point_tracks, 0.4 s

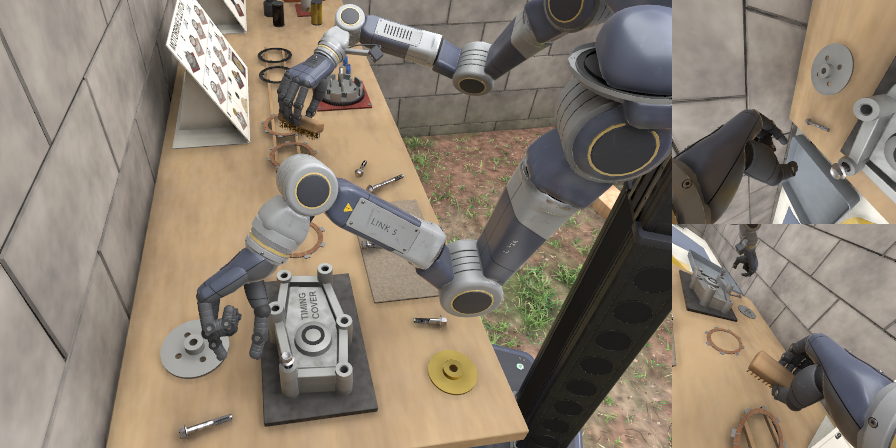R -75 -228 1080, -26 89 37, -54 18 -82, 26, tips 14 25 124, 21 66 125, 4 66 126, -12 66 122, -27 60 108. L -129 164 655, 8 100 4, 99 -8 -14, 17, tips 16 -24 125, 15 -70 125, 6 -44 74, -10 -41 65, -22 -40 59. Base. Camera 718, 1 -73 -68
0: (314.2, 61.8, 1.036)
1: (306.7, 117.7, 1.099)
2: (294.1, 117.9, 1.061)
3: (0.014, 0.025, 0.124)
4: (0.021, 0.066, 0.125)
5: (0.004, 0.066, 0.126)
6: (-0.012, 0.066, 0.122)
7: (-0.027, 0.060, 0.108)
10: (228.2, 257.5, 0.650)
11: (250.5, 347.6, 0.652)
12: (223.2, 348.8, 0.658)
13: (0.016, -0.024, 0.125)
14: (0.015, -0.070, 0.125)
15: (0.006, -0.044, 0.074)
16: (-0.010, -0.041, 0.065)
17: (-0.022, -0.040, 0.059)
base: (0.000, 0.000, 0.000)

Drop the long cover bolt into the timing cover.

0: (314.2, 61.9, 1.036)
1: (304.7, 117.7, 1.093)
2: (296.2, 117.9, 1.068)
3: (0.015, 0.055, 0.113)
4: (0.021, 0.049, 0.120)
5: (0.005, 0.056, 0.122)
6: (-0.012, 0.062, 0.121)
10: (207.2, 272.0, 0.618)
11: (224.9, 364.0, 0.635)
12: (200.4, 359.4, 0.648)
13: (0.015, -0.024, 0.125)
14: (0.015, -0.069, 0.125)
16: (-0.010, -0.040, 0.065)
17: (-0.021, -0.040, 0.059)
